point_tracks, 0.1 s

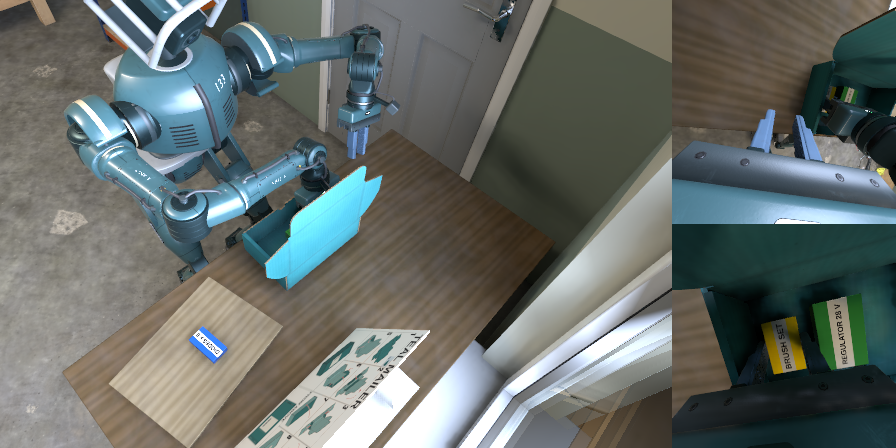R -28 -10 1168, 15 71 69, -71 56 -42, 44. L 52 -184 1155, -5 83 56, -67 39 -63, 26. Base. Camera 986, 5 -56 -82
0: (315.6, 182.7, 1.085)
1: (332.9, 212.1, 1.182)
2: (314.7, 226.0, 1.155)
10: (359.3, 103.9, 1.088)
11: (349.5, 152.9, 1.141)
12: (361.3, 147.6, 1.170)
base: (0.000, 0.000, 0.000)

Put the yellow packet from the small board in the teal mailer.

0: (315.5, 184.2, 1.090)
1: (331.2, 214.5, 1.184)
2: (316.3, 226.0, 1.162)
10: (359.1, 103.8, 1.088)
11: (349.4, 152.8, 1.140)
12: (361.2, 147.5, 1.170)
